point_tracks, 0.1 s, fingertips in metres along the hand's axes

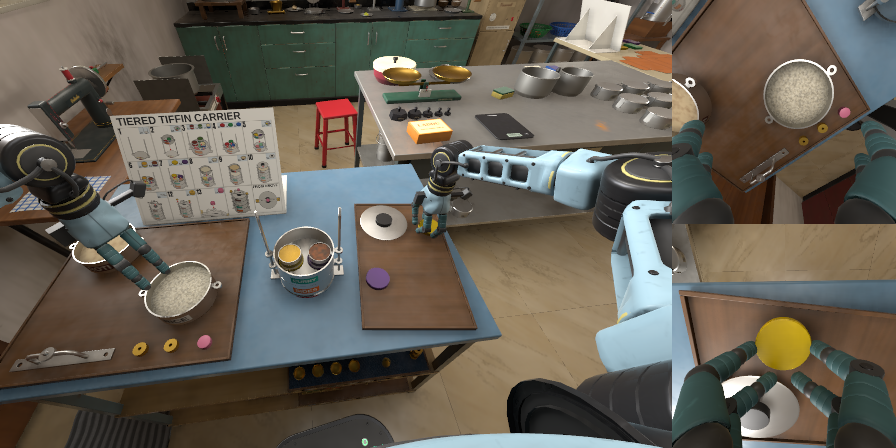R 245 4 728, -4 67 74, 11 74 -66, 52, tips 18 -34 131, 19 34 131, -19 15 128, -19 -16 128. L -385 63 488, 0 67 74, 84 41 -37, 112, tips 19 82 121, 19 -84 120, -19 -84 120, -19 84 120. Base. Head -15 48. Camera 582, 0 -67 -75
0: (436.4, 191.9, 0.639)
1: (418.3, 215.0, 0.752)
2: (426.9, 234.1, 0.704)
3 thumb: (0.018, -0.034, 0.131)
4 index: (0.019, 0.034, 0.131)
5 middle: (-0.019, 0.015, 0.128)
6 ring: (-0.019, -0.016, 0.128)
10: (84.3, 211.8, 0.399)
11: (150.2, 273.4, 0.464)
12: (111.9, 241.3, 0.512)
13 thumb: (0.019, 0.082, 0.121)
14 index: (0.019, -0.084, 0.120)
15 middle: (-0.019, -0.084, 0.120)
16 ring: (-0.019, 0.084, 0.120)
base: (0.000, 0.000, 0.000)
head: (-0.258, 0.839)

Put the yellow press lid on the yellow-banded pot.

0: (436.9, 189.9, 0.635)
1: (419.1, 215.4, 0.743)
2: (426.6, 230.5, 0.705)
3 thumb: (0.018, -0.022, 0.129)
4 index: (0.019, 0.015, 0.128)
5 middle: (-0.019, 0.016, 0.127)
10: (84.5, 211.7, 0.399)
11: (150.3, 273.3, 0.464)
12: (112.0, 241.2, 0.512)
13 thumb: (0.019, 0.084, 0.119)
